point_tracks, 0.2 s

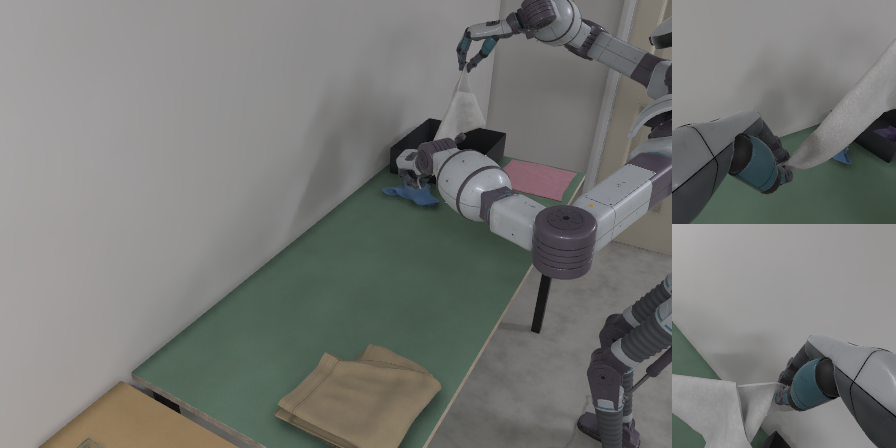R 407 -494 1844, -30 70 64, -92 -40 0, 0, tips 23 52 154, 30 70 156, 7 63 155. L 247 -128 1757, 27 51 82, 74 44 -51, 0, tips 22 -49 153, 30 -65 155, 5 -60 153. Base. Camera 1905, -2 -85 -52
0: (484.1, 28.8, 1.767)
1: (469.1, 65.4, 1.844)
2: (463.2, 62.8, 1.844)
3: (0.023, 0.052, 0.154)
4: (0.030, 0.070, 0.156)
5: (0.007, 0.063, 0.155)
10: (411.7, 155.5, 1.659)
11: (421.0, 181.2, 1.752)
12: (415.6, 178.5, 1.763)
13: (0.022, -0.049, 0.153)
14: (0.030, -0.065, 0.155)
15: (0.005, -0.060, 0.153)
base: (0.000, 0.000, 0.000)

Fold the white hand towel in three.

0: (483.0, 24.1, 1.737)
1: (466.9, 60.4, 1.819)
2: (460.9, 57.6, 1.818)
3: (0.026, 0.091, 0.135)
4: (0.029, 0.041, 0.143)
5: (0.007, 0.050, 0.148)
10: (410.0, 164.4, 1.685)
11: (423.6, 184.8, 1.780)
12: (418.1, 182.2, 1.791)
13: (0.026, -0.084, 0.136)
14: (0.028, -0.038, 0.143)
15: (0.006, -0.052, 0.148)
